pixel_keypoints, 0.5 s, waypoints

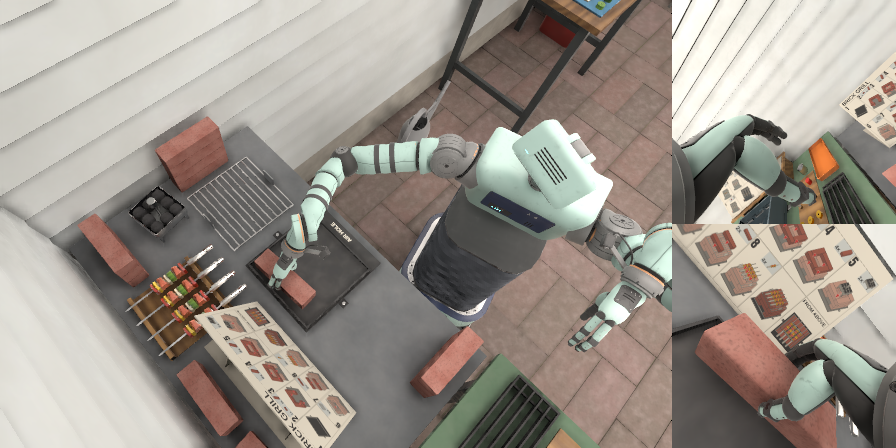R -147 156 1264, -5 42 91, -66 66 -34, 51, tips 13 7 105, 20 71 105, 5 71 105. L 450 193 803, -32 67 67, 57 -43 70, 72, tips 13 3 104, 20 -82 106, 5 -81 105. Base. Camera 1295, 6 -42 -91

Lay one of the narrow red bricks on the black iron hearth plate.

R438552507448564504434582509t503538489i499480497m499480494 L794600499748635497739677502t500500500i500500500m500500500 B500500500
